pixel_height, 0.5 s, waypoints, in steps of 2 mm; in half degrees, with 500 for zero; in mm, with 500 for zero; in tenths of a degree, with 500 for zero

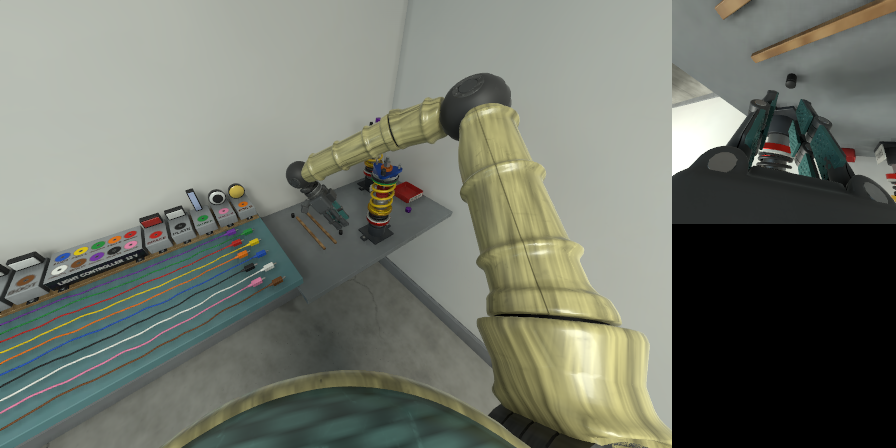R 18 551 631, 59 81 -3, 7 -1 100, 27. Base. Camera 1342, 0 67 74, 100 0 0

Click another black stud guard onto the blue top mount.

R342227377500500500500 B500500500
